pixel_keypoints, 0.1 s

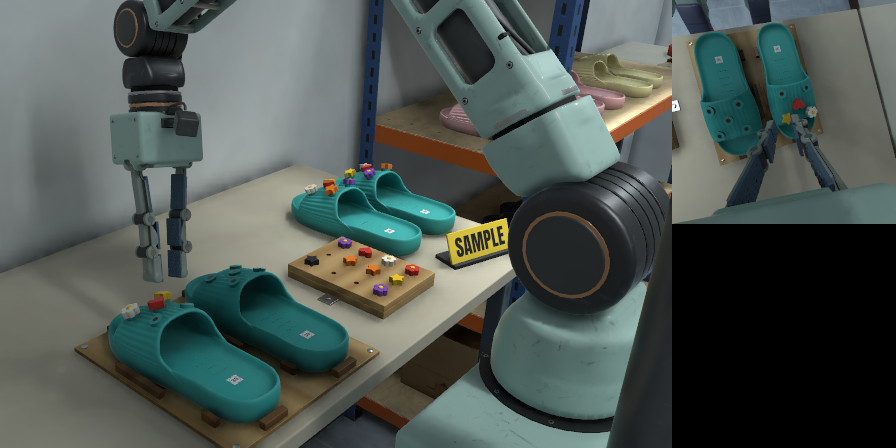R -211 47 911, 4 99 10, -61 10 -79, 26. Base. Camera 535, 5 -91 -42

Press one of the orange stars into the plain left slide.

R354385511372525516342533517 B500500500
